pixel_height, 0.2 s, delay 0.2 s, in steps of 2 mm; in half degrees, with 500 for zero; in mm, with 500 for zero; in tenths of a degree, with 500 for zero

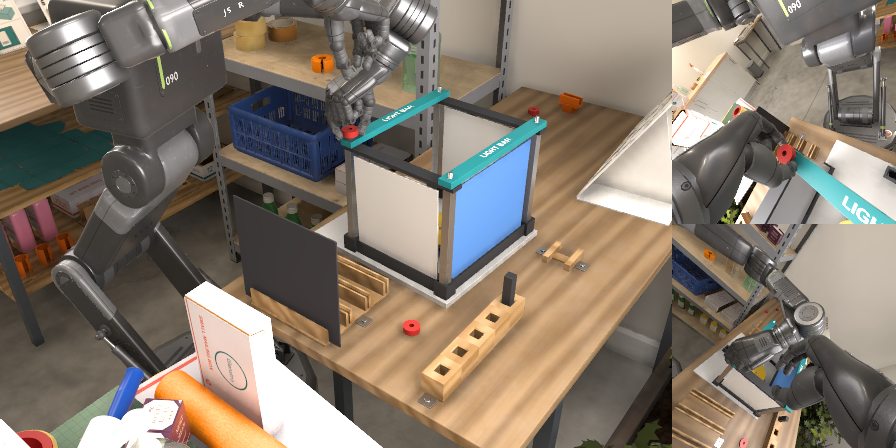R 10 402 1033, 7 100 7, 58 -9 81, 23, tips 15 28 125, 24 66 126, 7 66 126, -10 40 66, -22 39 59. L -2 561 1130, 0 100 0, 97 0 26, 14, tips 16 -27 124, 15 -66 126, 7 -45 63, -10 -43 56, -22 -41 51. Base. Camera 1629, -3 56 83, 100 5 0

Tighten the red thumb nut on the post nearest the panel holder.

R354064613t500500500i500500500m500500500r500501499l500500500 L349130534501519500504t500503500i500497500m500501500r500501500l501501501 B500500500
